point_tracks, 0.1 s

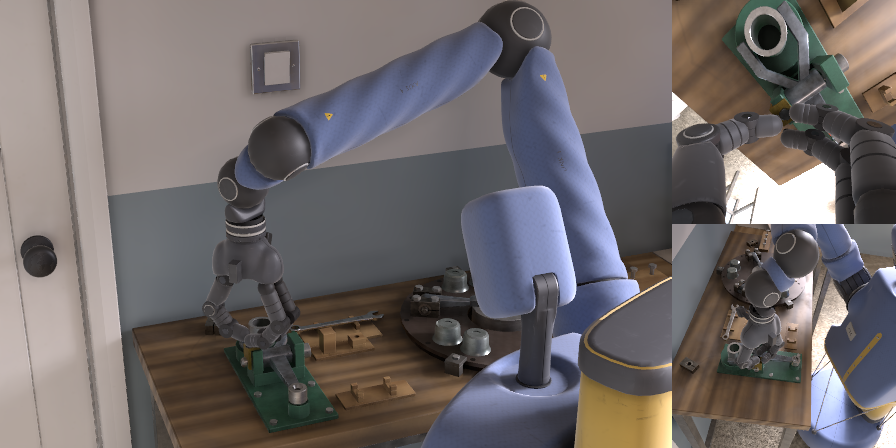R -132 182 1641, 1 92 38, 93 13 -33, 2, tips 0 -13 158, 15 15 161, -15 7 158. Camera 877, -1 -92 -38
0: (246.8, 270.1, 1.595)
1: (243.5, 338.9, 1.645)
2: (256.4, 341.2, 1.637)
3: (0.000, -0.013, 0.158)
4: (0.015, 0.015, 0.161)
5: (-0.015, 0.007, 0.158)

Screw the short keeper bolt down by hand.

0: (245.2, 270.0, 1.597)
1: (244.4, 337.8, 1.649)
2: (252.8, 342.0, 1.636)
3: (0.000, -0.010, 0.156)
4: (0.015, 0.009, 0.158)
